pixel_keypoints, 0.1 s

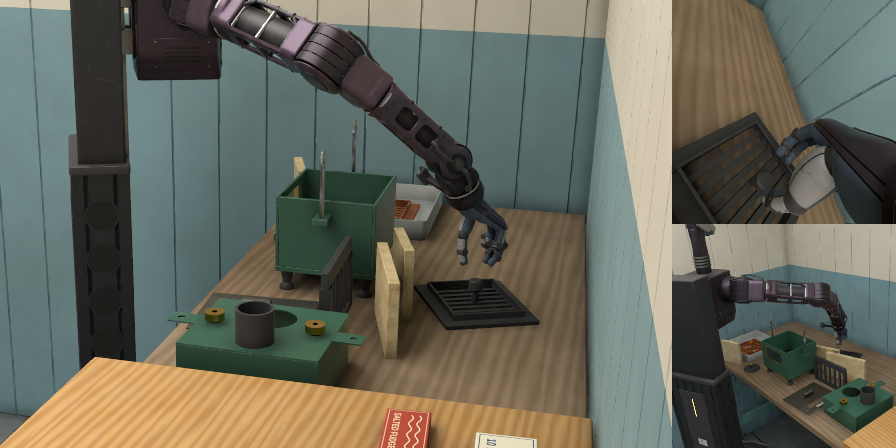R 245 60 1807, -12 97 22, 89 1 46, 39, tips 13 14 104, 20 65 105, 5 65 106, -8 34 55, -18 33 50. Base. Camera 683, 3 -95 -30

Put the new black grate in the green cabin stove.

R649454500626554501652554499t500500500i500500500m500500499r500500500l500500499 B500500500
